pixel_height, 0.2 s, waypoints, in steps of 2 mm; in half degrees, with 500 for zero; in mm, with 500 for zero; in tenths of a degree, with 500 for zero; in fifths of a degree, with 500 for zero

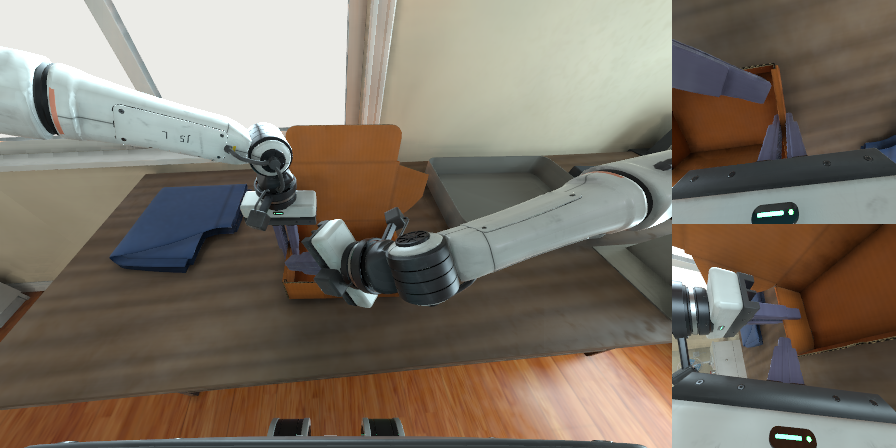R -80 363 239, -66 62 43, 52 78 -34, 0. L -103 425 307, -1 100 0, -100 -1 -3, 8. Base. Head 0 47. Camera 1276, 0 73 68, 100 0 0

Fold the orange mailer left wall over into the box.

R285261455500500500500 L292254420500500499492 B500500500 E499499
